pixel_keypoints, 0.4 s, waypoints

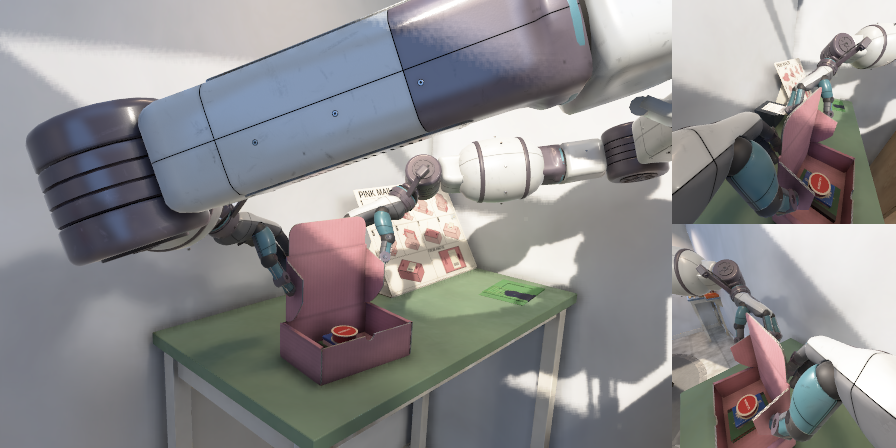R 53 83 1098, -12 92 -37, -99 -6 16, 53, tips 21 21 153, 30 94 155, 6 95 155. L -83 105 997, 54 83 11, -13 21 -97, 54, tips 21 -21 153, 30 -95 155, 6 -95 155. Base. Camera 1267, 3 -98 -21

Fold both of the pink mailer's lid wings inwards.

R532482500539561495508556500t501501500i500494500m500495500 L420505496455589504459572499t501500500i499505500m500505500 B500500500
